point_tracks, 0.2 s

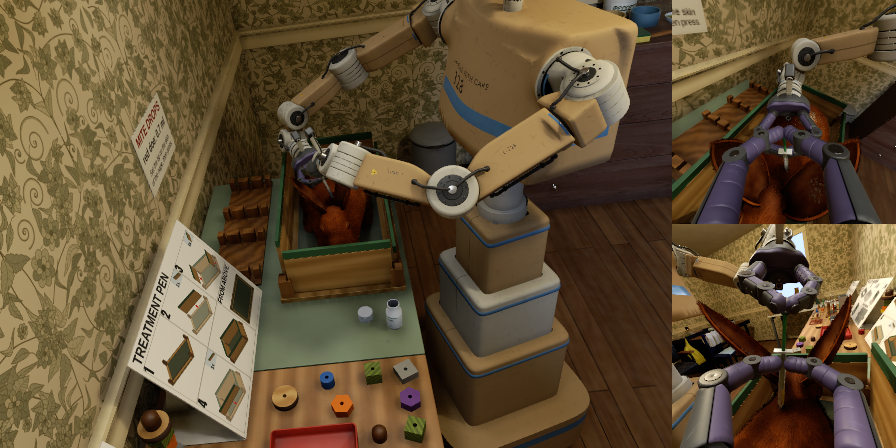R -32 -110 1362, 39 54 -74, -85 52 -6, 1, tips 0 -10 130, 0 7 131. L -53 -152 1321, -26 -13 96, 81 -57 14, 0, tips 0 6 145, 0 -6 146. Base. Camera 984, -12 -78 -61
0: (305.6, 157.7, 1.452)
1: (325.8, 177.2, 1.363)
2: (318.8, 181.5, 1.362)
3: (0.000, -0.010, 0.130)
4: (0.000, 0.007, 0.131)
10: (325.3, 161.8, 1.206)
11: (316.8, 158.6, 1.323)
12: (310.2, 163.1, 1.320)
13: (0.000, 0.006, 0.145)
14: (0.000, -0.006, 0.146)
base: (0.000, 0.000, 0.000)

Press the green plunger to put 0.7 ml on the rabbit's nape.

0: (305.7, 157.6, 1.451)
1: (325.7, 177.2, 1.363)
2: (318.9, 181.4, 1.362)
3: (0.000, -0.004, 0.126)
4: (0.000, -0.003, 0.124)
10: (325.7, 162.9, 1.209)
11: (317.3, 159.6, 1.326)
12: (310.6, 164.1, 1.323)
13: (0.000, 0.001, 0.143)
14: (0.000, 0.000, 0.143)
